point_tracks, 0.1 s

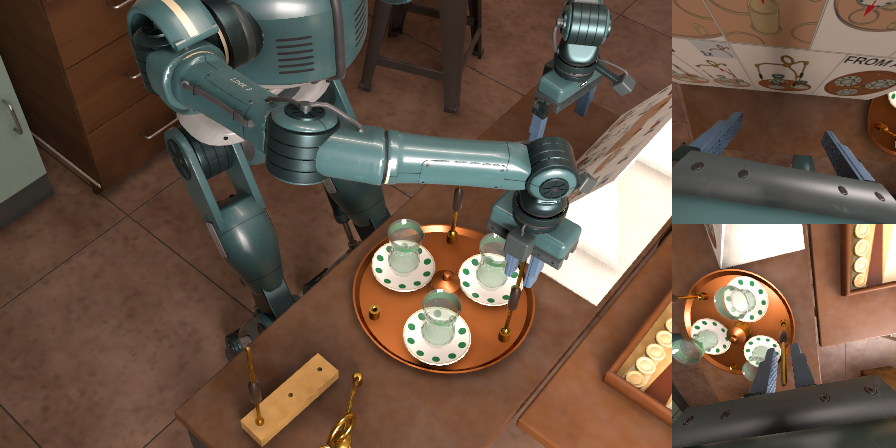R 260 67 1171, 0 65 76, 77 49 -42, 20. L 380 -170 1426, 1 63 77, -77 50 -40, 110. Base. Camera 1119, -1 -64 -77
0: (535.7, 215.1, 1.080)
1: (508.2, 263.8, 1.180)
2: (532.8, 278.5, 1.163)
10: (572.5, 68.5, 1.334)
11: (532.2, 140.8, 1.400)
12: (582.4, 106.1, 1.452)
base: (0.000, 0.000, 0.000)

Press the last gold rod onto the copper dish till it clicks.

0: (536.5, 211.1, 1.074)
1: (508.7, 260.3, 1.174)
2: (533.4, 275.1, 1.157)
10: (572.4, 68.6, 1.334)
11: (532.1, 140.9, 1.400)
12: (582.3, 106.2, 1.453)
